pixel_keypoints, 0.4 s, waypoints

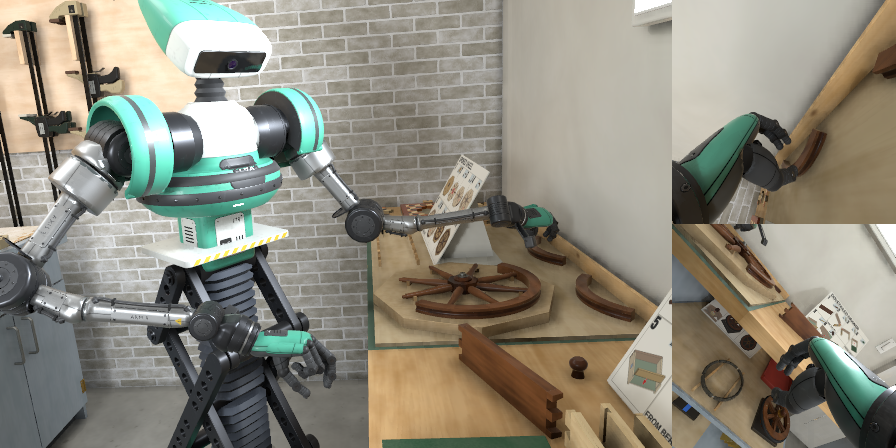R -36 284 937, 46 88 11, 88 -47 3, 26, tips 15 26 124, 24 67 125, 6 67 125, -10 40 66, -21 39 60. L 552 43 1437, 29 58 76, -88 47 -1, 33, tips 15 -23 124, 24 -71 125, 6 -71 125, -10 -40 66, -21 -39 60. Base. Camera 1344, -7 -97 -23

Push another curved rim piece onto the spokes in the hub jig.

R446651500468746500489729500t500500500i500500500m500500500r500500499l501500500 L708479554690524550708518552t500500500i500499499m500499499r500500500l500500499 B500500500
